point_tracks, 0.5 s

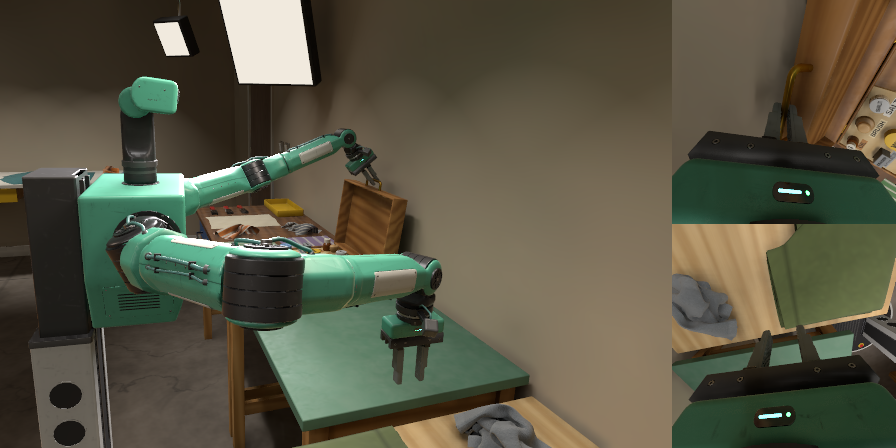R 142 293 968, -4 97 24, -95 4 -32, 36. L 148 -168 1926, 56 72 42, -75 65 -12, 10. Base. Camera 648, 3 -97 -24
0: (412.3, 316.7, 0.940)
1: (420.6, 371.8, 0.977)
2: (394.6, 375.9, 0.959)
10: (356.6, 155.7, 1.876)
11: (370.5, 182.1, 1.924)
12: (376.2, 177.1, 1.927)
base: (0.000, 0.000, 0.000)

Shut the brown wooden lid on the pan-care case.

0: (412.2, 316.6, 0.940)
1: (420.6, 371.6, 0.978)
2: (394.6, 375.7, 0.959)
10: (345.3, 154.2, 1.859)
11: (360.2, 180.6, 1.907)
12: (365.6, 175.7, 1.910)
